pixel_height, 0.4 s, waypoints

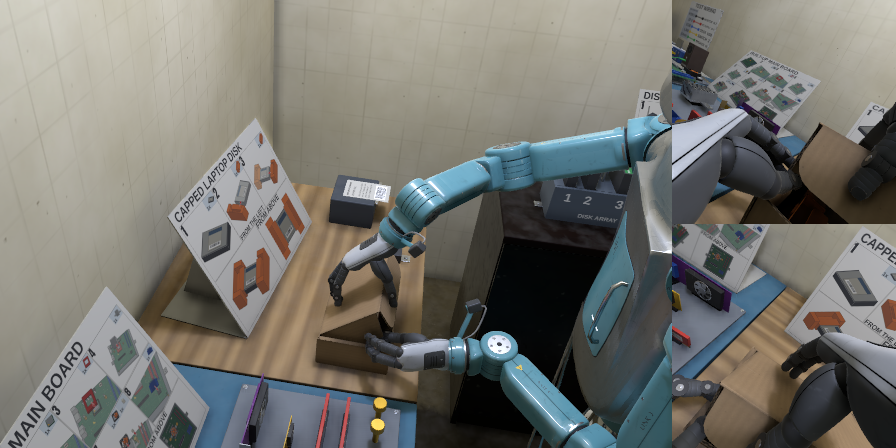R 110 817 868, 11 97 -23, -97 15 16, 90, tips 15 -9 123, 21 96 125, 4 96 125. L 133 853 805, -75 26 61, 66 17 73, 3, tips 15 -38 125, 20 -57 126, 4 -54 126. Base. Camera 939, 4 59 80, 100 -7 0

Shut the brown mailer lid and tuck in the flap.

R355301112498501486485t501514502i500500500m500500500 L374339081499501499497t501491497i500508497m500500500 B500500500
